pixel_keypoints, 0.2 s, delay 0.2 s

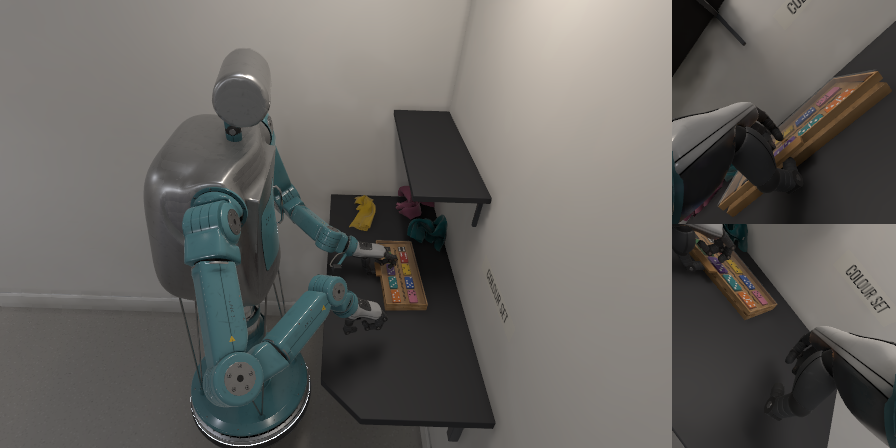R 74 282 1087, -3 79 61, 97 -12 20, 23, tips 16 21 106, 16 73 108, 6 44 74. L 157 152 1342, 44 70 56, -90 37 25, 19, tips 17 -23 106, 17 -71 108, 6 -44 74. Base. Camera 961, 3 -79 -61

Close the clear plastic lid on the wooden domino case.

R530612500518660499535656501t500500500i500500500m500500500 L529531500540570499548566501t500500501i500500499m499501501
